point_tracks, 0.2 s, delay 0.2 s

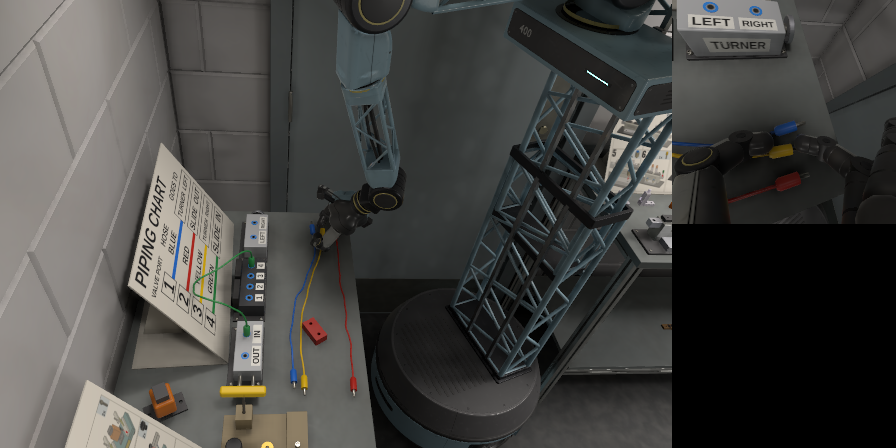R -49 18 1354, -61 37 71, 20 -79 58, 24, tips 0 -25 158, 30 125 157, 0 23 160, -30 125 157. Camera 955, 9 -72 -68
0: (344.3, 212.5, 1.269)
1: (314.8, 236.2, 1.341)
2: (318.5, 223.2, 1.367)
3: (0.000, -0.025, 0.158)
4: (0.030, 0.125, 0.157)
5: (0.000, 0.023, 0.160)
6: (-0.030, 0.125, 0.157)

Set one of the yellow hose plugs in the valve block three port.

0: (344.1, 209.4, 1.265)
1: (315.3, 234.8, 1.336)
2: (318.4, 221.4, 1.363)
6: (-0.030, 0.124, 0.158)
